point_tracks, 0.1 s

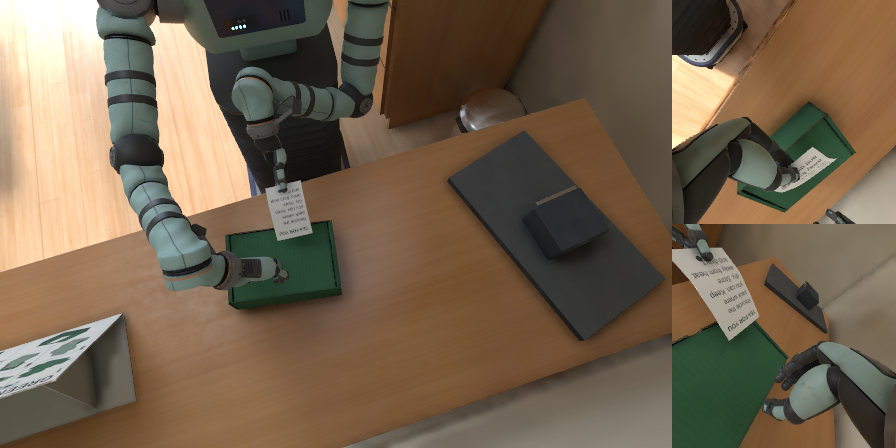R -136 103 849, 1 36 93, 99 -13 4, 22, tips 13 22 105, 17 57 106, 4 57 106. L -108 -75 908, 24 94 -24, -1 -24 -97, 0, tips 11 -32 105, 15 -39 104, 3 -41 105. Base. Camera 983, -3 -34 -94
0: (254.4, 258.1, 0.737)
1: (254.8, 277.3, 0.848)
2: (276.2, 274.4, 0.849)
3: (0.013, 0.022, 0.105)
4: (0.017, 0.057, 0.106)
5: (0.004, 0.057, 0.106)
10: (271.9, 136.0, 0.936)
11: (282.9, 185.8, 0.898)
12: (284.1, 188.9, 0.917)
13: (0.011, -0.032, 0.105)
14: (0.015, -0.039, 0.104)
15: (0.003, -0.041, 0.105)
base: (0.000, 0.000, 0.000)

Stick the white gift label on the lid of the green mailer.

0: (254.4, 258.1, 0.737)
1: (254.6, 277.2, 0.848)
2: (276.3, 274.4, 0.850)
5: (0.004, 0.056, 0.105)
10: (256.1, 144.0, 0.938)
11: (264.2, 194.2, 0.899)
12: (265.8, 197.2, 0.918)
13: (0.016, -0.050, 0.098)
14: (0.016, -0.029, 0.100)
15: (0.004, -0.036, 0.102)
base: (0.000, 0.000, 0.001)
